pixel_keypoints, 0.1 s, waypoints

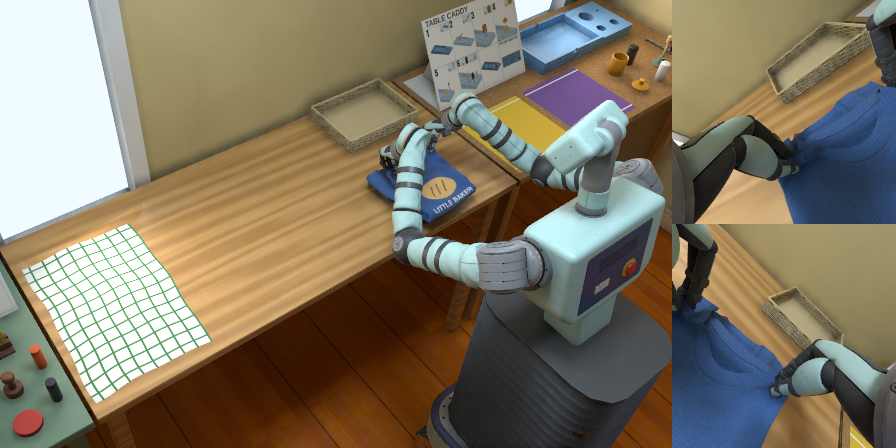R 276 -224 2141, -8 78 62, -66 -51 56, 0, tips 11 33 106, 15 46 106, 2 42 106. L 161 -155 2069, 11 65 75, 73 45 -51, 0, tips 12 -30 105, 16 -44 106, 3 -41 107. Base. Camera 1491, 6 -68 -73

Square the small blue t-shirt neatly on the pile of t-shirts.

R596331502594388499587382502t503522492i501486495m501493496 L550370501556419500551415500t502482494i500511496m501508496 B500500500
